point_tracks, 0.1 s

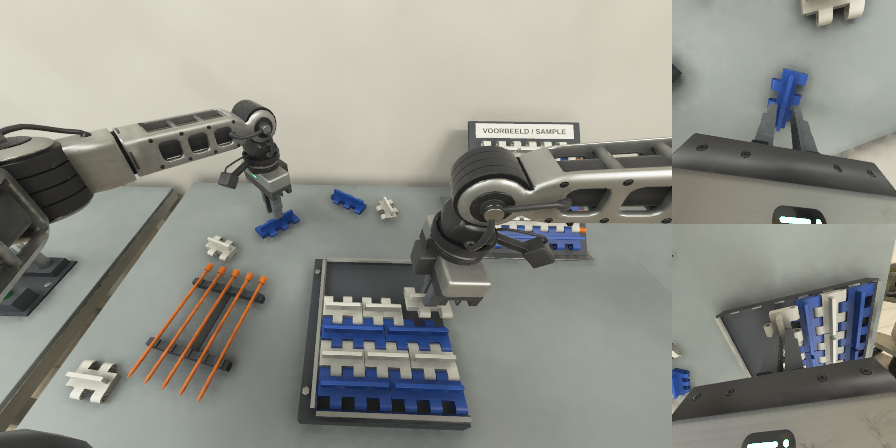R 146 111 397, 0 71 71, -2 71 -71, 5. L -144 -32 597, 0 71 71, -67 -52 53, 21. Base. Head 10 45. Camera 453, 0 -71 -71
0: (455.0, 244.2, 0.312)
1: (427.5, 287.4, 0.405)
2: (431.3, 301.9, 0.388)
10: (262.9, 164.6, 0.512)
11: (268.6, 205.1, 0.608)
12: (278.1, 213.8, 0.586)
base: (0.000, 0.000, 0.000)
head: (0.171, 0.784)

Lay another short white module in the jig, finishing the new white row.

0: (454.5, 245.4, 0.313)
1: (427.5, 289.5, 0.405)
2: (430.5, 301.2, 0.391)
10: (263.1, 165.3, 0.513)
11: (268.7, 205.6, 0.609)
12: (278.3, 214.3, 0.587)
